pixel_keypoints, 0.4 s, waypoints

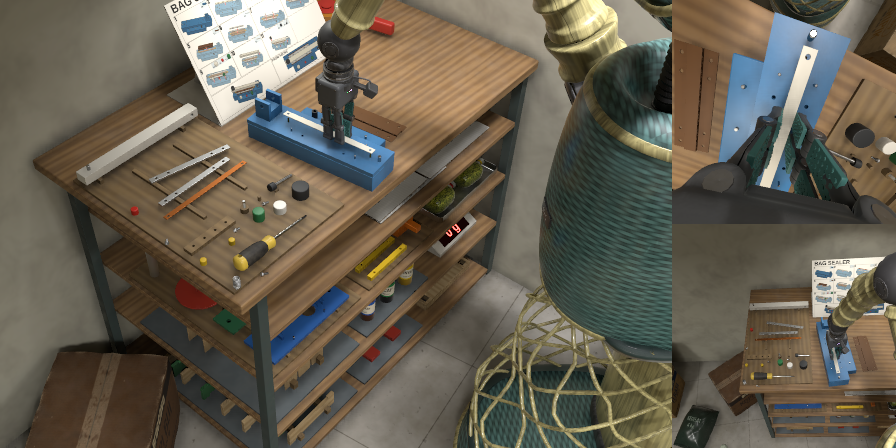R 4 -204 1899, -1 71 70, -56 58 -59, 15. Base. Camera 1276, 0 -71 -70

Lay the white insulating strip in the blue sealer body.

R501294501504356500497366502 B500500500
